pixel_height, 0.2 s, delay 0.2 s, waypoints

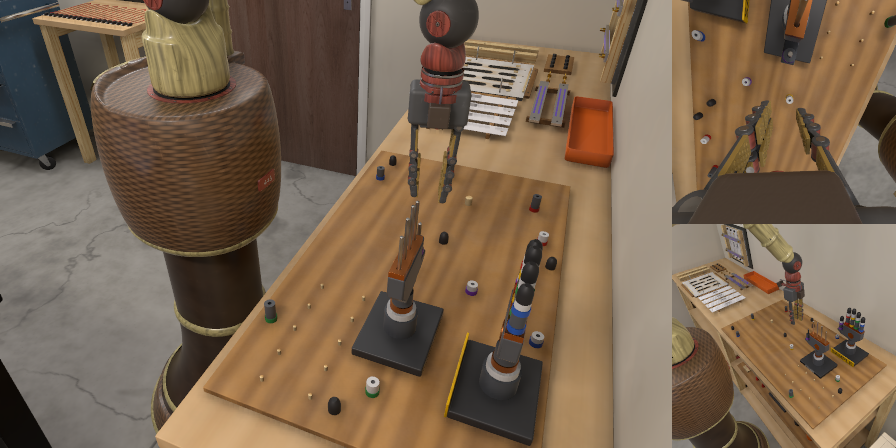R 159 468 762, 0 100 0, -99 0 15, 35. Base. Camera 693, 0 58 81, 100 0 0

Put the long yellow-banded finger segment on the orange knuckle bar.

R437165206501498500500 B501500500
